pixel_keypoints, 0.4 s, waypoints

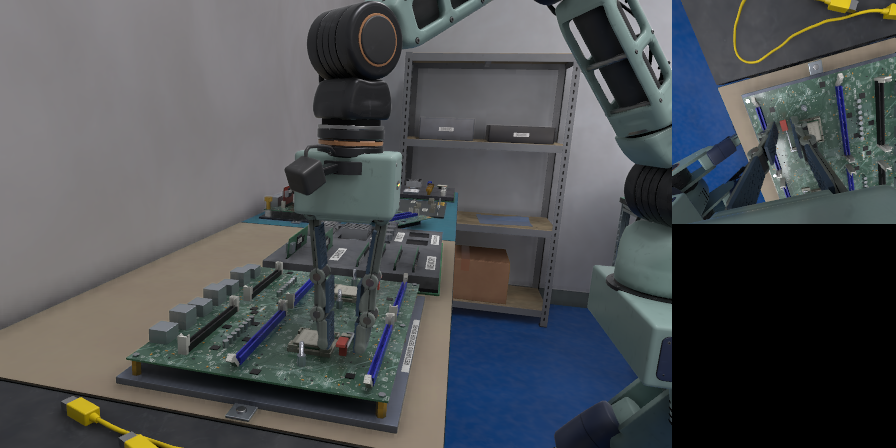R 8 108 517, -3 98 21, -97 -8 23, 24. Base. Camera 252, 3 -98 -21

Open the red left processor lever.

R511491505527664504486655504 B500500500
